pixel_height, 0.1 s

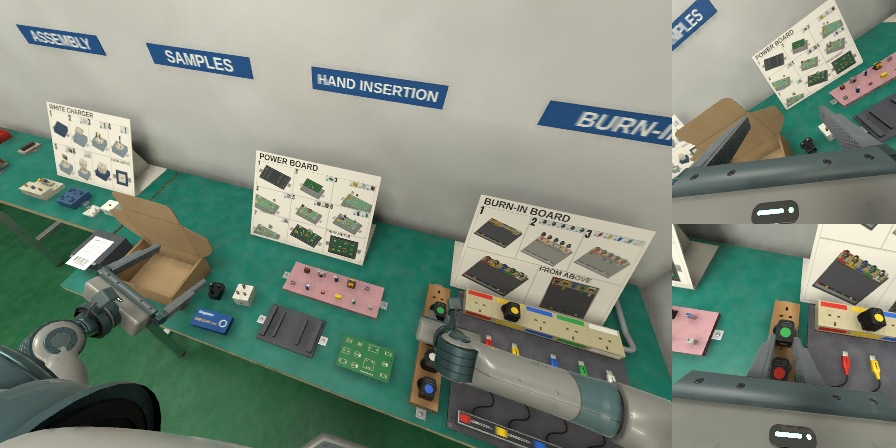R 278 777 345, 21 75 63, 95 0 -32, 31. L -375 601 392, 32 42 85, 80 37 -48, 128. Base. Camera 841, 0 75 66, 100 0 0

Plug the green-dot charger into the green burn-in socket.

R453311105500500500469 L176266239500500500500 B500500500
